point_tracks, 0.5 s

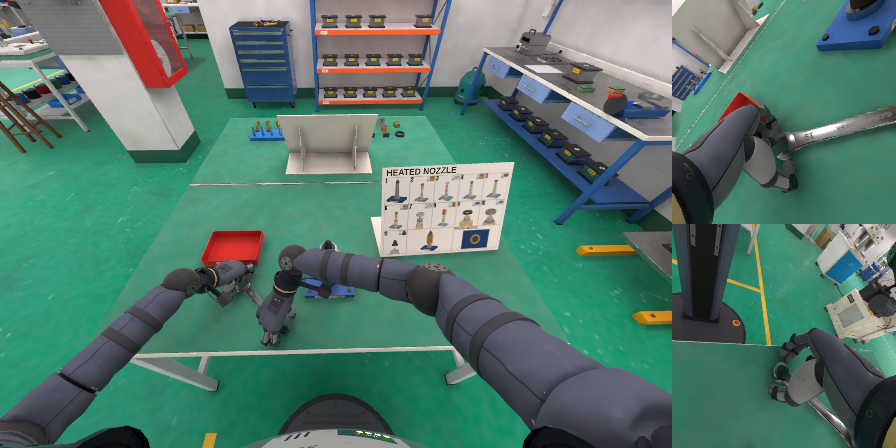R -142 288 643, 0 67 74, -52 63 -57, 47, tips 15 16 124, 24 78 125, 6 78 125, -10 40 66, -21 39 60. L -293 197 746, 1 65 76, -44 69 -58, 33, tips 15 -14 108, 15 -80 110, 6 -44 75, -10 -40 66, -22 -39 60. Base. Head 0 48. Camera 685, 0 -67 -74
0: (274.4, 310.9, 0.554)
1: (290.7, 317.7, 0.662)
2: (274.6, 339.5, 0.624)
3: (0.015, 0.016, 0.124)
4: (0.024, 0.078, 0.125)
5: (0.006, 0.078, 0.125)
6: (-0.010, 0.040, 0.066)
7: (-0.021, 0.039, 0.060)
10: (229.1, 265.7, 0.655)
11: (236.9, 292.2, 0.731)
12: (248.0, 278.1, 0.762)
13: (0.015, -0.014, 0.108)
14: (0.015, -0.080, 0.110)
15: (0.006, -0.044, 0.075)
16: (-0.010, -0.040, 0.066)
17: (-0.022, -0.039, 0.060)
base: (0.000, 0.000, 0.000)
head: (0.001, 0.837)

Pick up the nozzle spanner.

0: (274.4, 310.6, 0.555)
1: (288.6, 320.2, 0.658)
2: (276.9, 336.1, 0.630)
3: (0.015, 0.024, 0.124)
4: (0.024, 0.068, 0.125)
5: (0.006, 0.068, 0.125)
6: (-0.010, 0.040, 0.065)
7: (-0.021, 0.039, 0.059)
10: (229.3, 266.5, 0.658)
11: (238.1, 291.6, 0.736)
12: (247.5, 279.7, 0.762)
13: (0.016, -0.018, 0.106)
14: (0.017, -0.072, 0.108)
15: (0.007, -0.044, 0.074)
